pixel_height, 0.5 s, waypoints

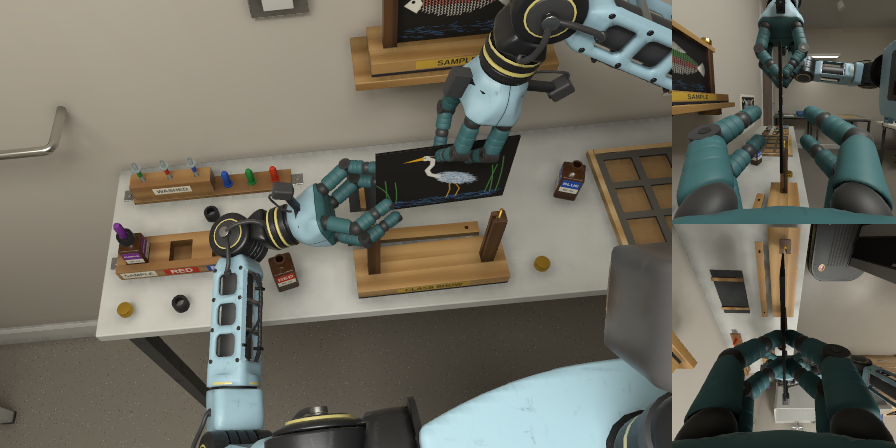R 109 571 441, -27 96 -5, 11 -2 -99, 0, tips 19 -6 130, 19 6 131, -19 6 131, -19 -6 131. L 20 645 427, 94 -31 10, 11 0 -99, 43, tips 18 28 131, 19 -31 131, -19 -30 131, -19 27 131. Base. Camera 894, -6 86 51, 100 7 0

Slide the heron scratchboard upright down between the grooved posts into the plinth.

R455148323500500500500t500522486i500466475m500468476r500534474 L382194249500500500543t500522501i500480500m500479500r500524500 B500500500
